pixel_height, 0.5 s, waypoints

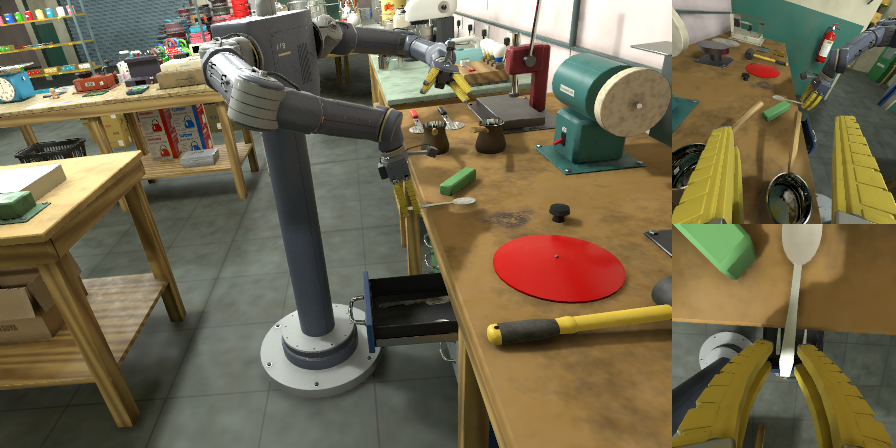R 133 558 1103, 23 97 -1, -5 0 -100, 30. L 307 354 1468, -12 30 -95, -95 -32 2, 110. Camera 885, -6 46 88, 99 12 0

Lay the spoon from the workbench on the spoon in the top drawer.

R410207327500500500470
